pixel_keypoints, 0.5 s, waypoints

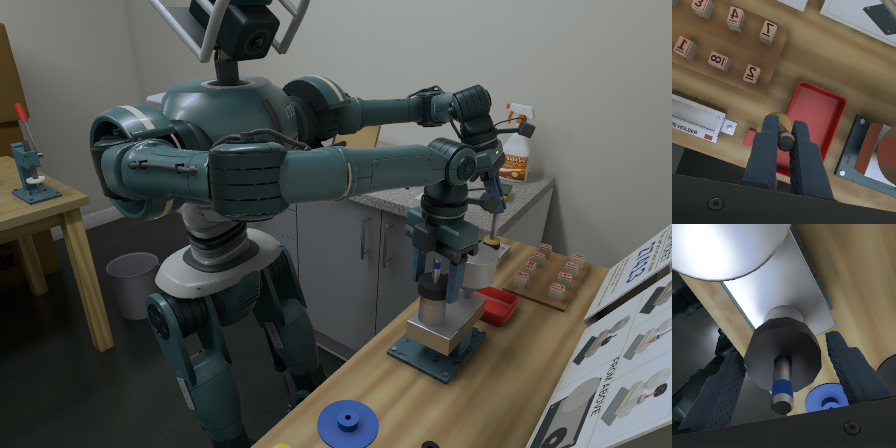R 162 98 760, -1 90 44, 57 36 -74, 67. L 325 -36 927, 34 91 23, -49 38 -78, 11. Base. Camera 573, 1 -90 -43

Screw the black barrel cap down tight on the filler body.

R605489500572591450622584552 L644386500660473504662468495 B500501500
